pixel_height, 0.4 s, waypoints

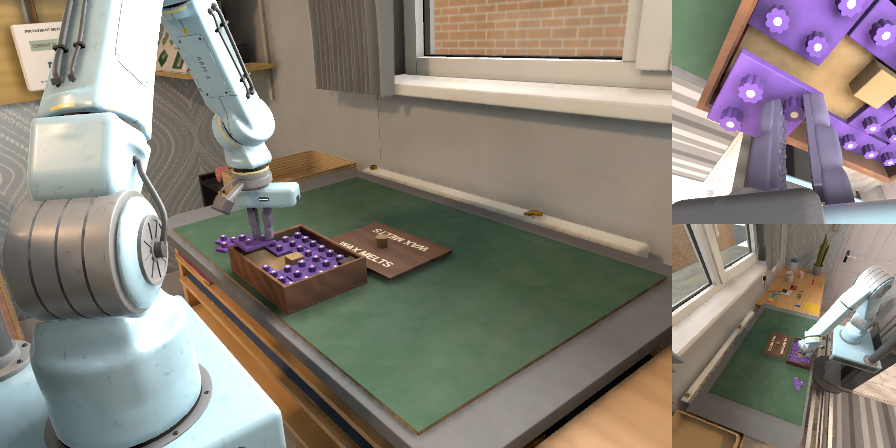R -164 347 873, 0 100 1, 98 0 -19, 12. Base. Camera 431, -3 37 93, 100 8 0

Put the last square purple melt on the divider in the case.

R260235075500499500497 B500500500
